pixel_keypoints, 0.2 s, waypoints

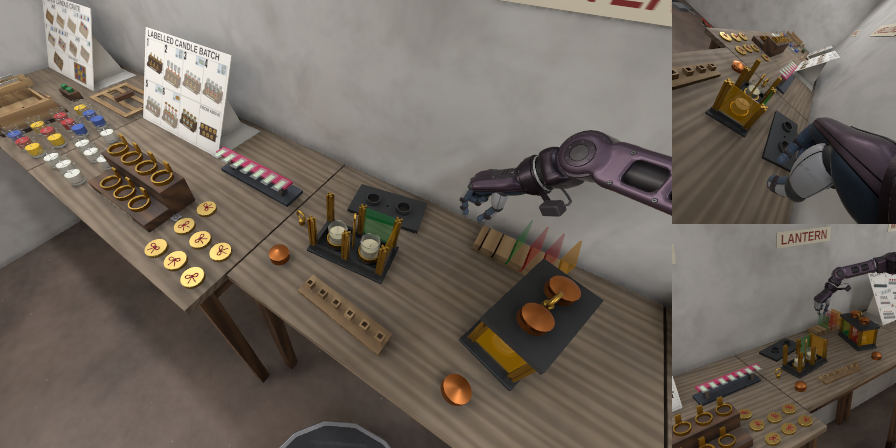R 271 -21 579, -1 63 77, -79 -48 39, 8, tips 12 25 104, 13 54 105, 5 37 62, -8 34 55, -18 32 49. Base. Head 4 50. Camera 591, 0 -65 -76

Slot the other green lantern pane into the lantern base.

R695411508668486510657479505t500500500i500500500m500500499r500499501l500501501 B500500500
